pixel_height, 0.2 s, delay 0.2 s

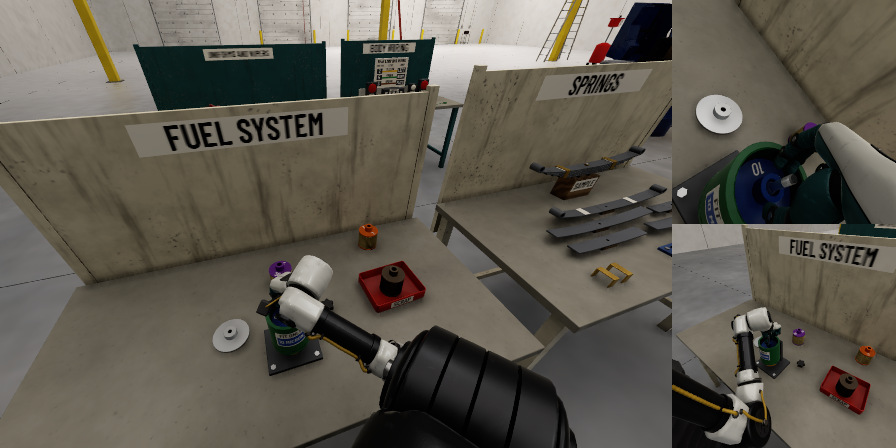R -132 600 429, 0 100 0, -67 0 74, 38, tips 15 21 124, 24 72 126, 6 75 126, -10 41 63, -22 39 58. Base. Camera 806, 0 60 80, 100 0 0

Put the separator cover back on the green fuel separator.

R279294256500516500513t500493500i500508500m500505500r500500502l501500501
